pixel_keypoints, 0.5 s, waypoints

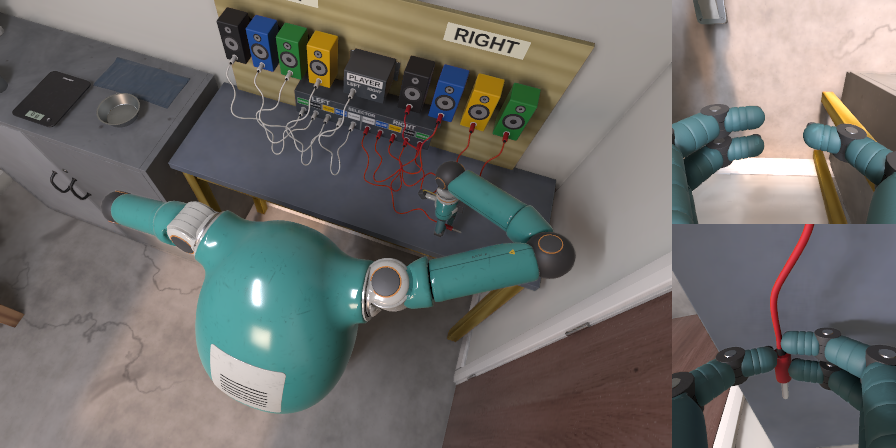R 318 5 1215, 16 53 83, 48 -78 40, 4, tips 0 -13 129, 12 6 131, -12 10 131. L -384 120 1558, -1 46 89, -93 -33 16, 26, tips 0 22 130, 12 -21 131, -12 -21 131. Base. Camera 1978, 1 -46 -89

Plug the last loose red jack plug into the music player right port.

R586435425586475436586467434t500512493i500490494m500488494 L391526500391542501404550500t500500500i500499499m500499500
